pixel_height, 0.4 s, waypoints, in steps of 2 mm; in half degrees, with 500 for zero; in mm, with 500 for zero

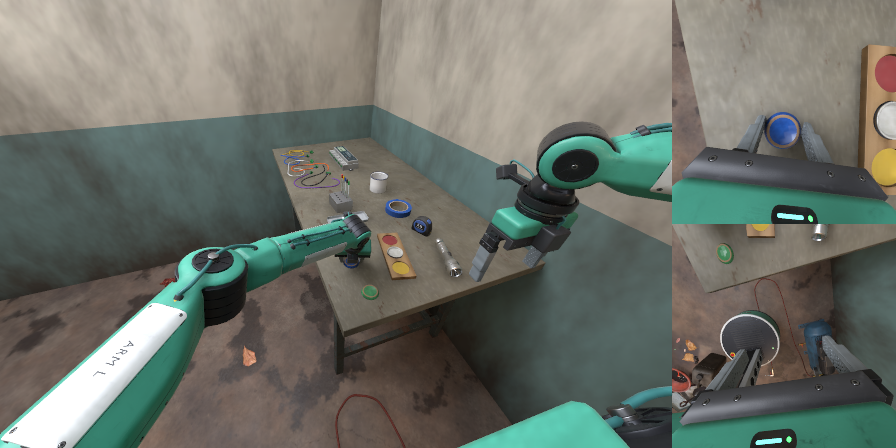R 305 332 305, 0 100 0, 96 0 27, 110. L 52 610 596, 2 92 40, 100 0 -4, 54. Camera 1445, 0 61 79, 100 0 0

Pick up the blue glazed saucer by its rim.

R504265557500500500500 L351258417499501498491
